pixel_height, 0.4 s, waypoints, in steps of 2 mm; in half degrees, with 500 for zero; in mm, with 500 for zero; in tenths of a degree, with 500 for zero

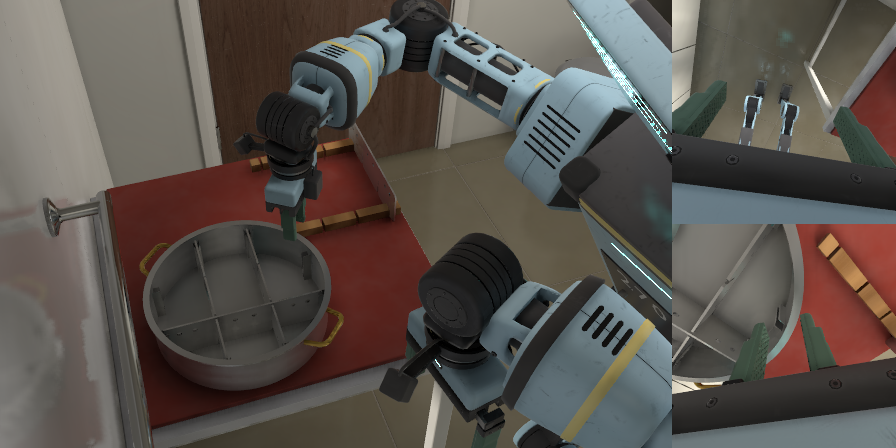R -71 874 861, 0 100 0, 28 0 96, 34. L 116 721 431, 0 100 0, -47 0 88, 110. Base. Camera 1805, 0 71 70, 100 0 0

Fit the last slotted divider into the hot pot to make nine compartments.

R328181466500550499500 L446408542 B500500500
